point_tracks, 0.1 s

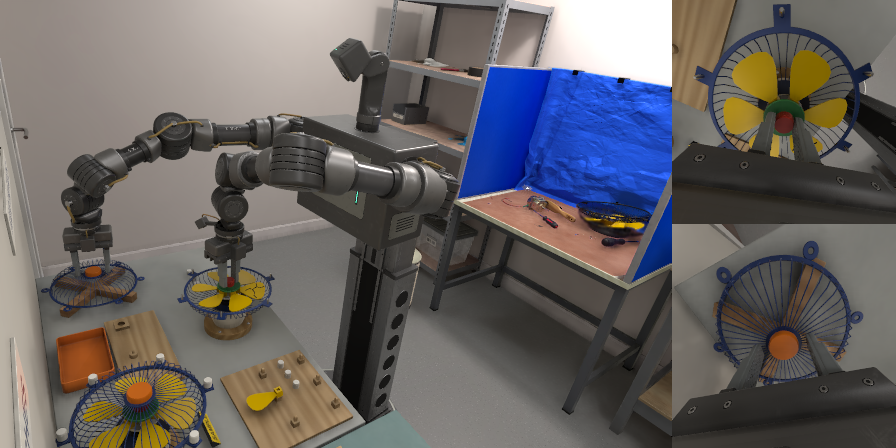R -661 122 1214, -11 90 42, 91 -8 41, 60. L -268 139 1119, -11 90 42, 64 -26 72, 25. Base. Camera 768, 11 -90 -42
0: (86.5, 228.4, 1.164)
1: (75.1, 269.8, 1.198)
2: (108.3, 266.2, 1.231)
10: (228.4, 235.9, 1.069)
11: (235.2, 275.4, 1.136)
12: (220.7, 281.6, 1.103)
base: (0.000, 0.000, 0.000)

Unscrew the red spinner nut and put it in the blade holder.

10: (228.2, 235.5, 1.068)
11: (229.4, 276.0, 1.128)
12: (226.4, 280.1, 1.110)
